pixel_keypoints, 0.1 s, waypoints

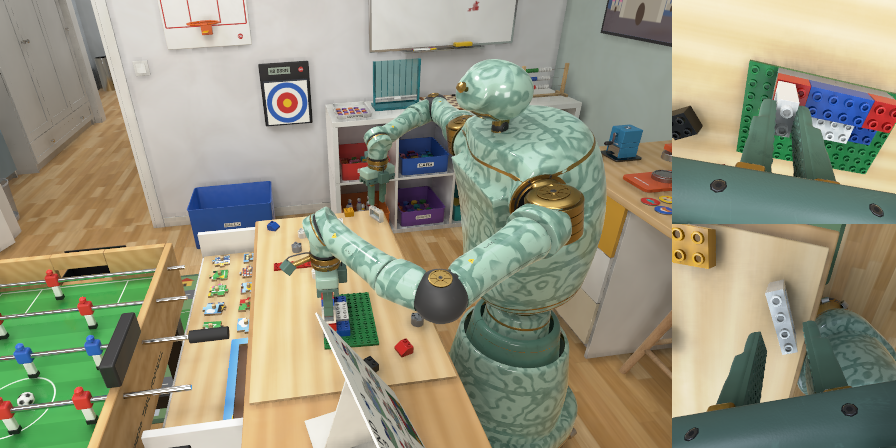R 138 -82 1553, 3 87 49, 86 -27 43, 32. L -18 192 1051, 4 87 49, -7 -49 87, 15. Base. Camera 780, -4 -87 -49

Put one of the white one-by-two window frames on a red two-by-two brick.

R539414500533465500546460500 L489558498491619492492627504 B500501500
